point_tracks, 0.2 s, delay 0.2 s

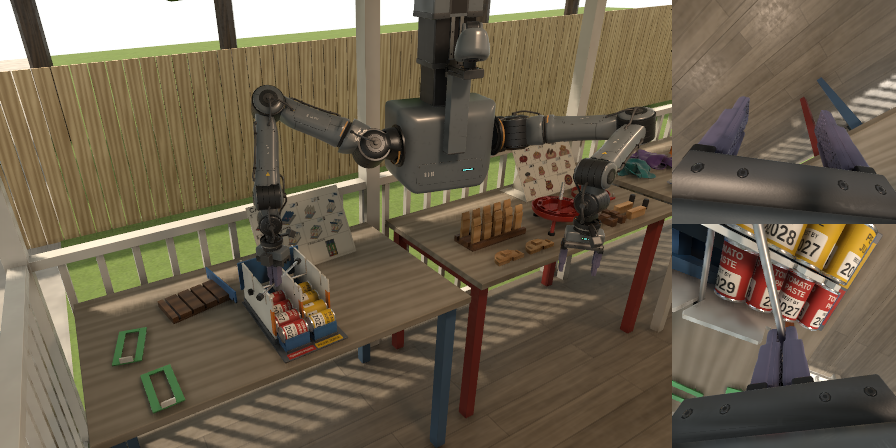R -190 179 1569, 4 90 44, 90 16 -40, 7. L 691 126 1427, 3 90 44, -94 -12 31, 74. Base. Camera 1872, -4 -89 -44
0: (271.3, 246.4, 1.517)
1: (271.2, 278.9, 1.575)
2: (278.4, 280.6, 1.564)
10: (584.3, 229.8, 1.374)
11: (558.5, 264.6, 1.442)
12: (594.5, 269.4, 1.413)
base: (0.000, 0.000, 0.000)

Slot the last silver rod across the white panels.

0: (277.6, 243.7, 1.537)
1: (279.1, 275.6, 1.597)
2: (283.0, 277.9, 1.583)
